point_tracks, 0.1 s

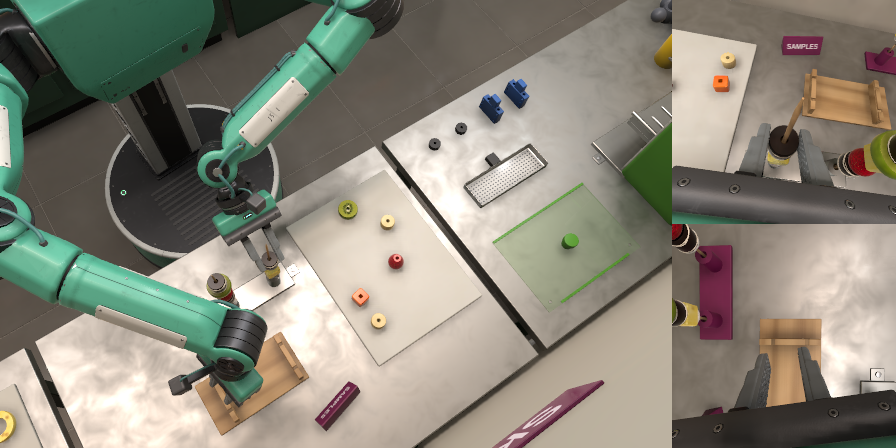R -199 290 985, -27 57 77, -69 -68 26, 30. L -125 67 1057, 38 82 43, -84 50 -22, 29. Base. Camera 1936, 2 -39 -92
0: (230.5, 361.9, 0.892)
1: (231.1, 398.7, 0.979)
2: (213.0, 377.3, 0.992)
10: (239.9, 205.2, 1.005)
11: (257.2, 265.0, 1.051)
12: (279.7, 251.6, 1.062)
base: (0.000, 0.000, 0.000)

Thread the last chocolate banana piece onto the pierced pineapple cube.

0: (230.4, 361.7, 0.892)
1: (230.9, 398.6, 0.979)
2: (212.9, 377.2, 0.992)
10: (241.7, 210.5, 1.028)
11: (258.7, 268.7, 1.075)
12: (280.4, 255.7, 1.085)
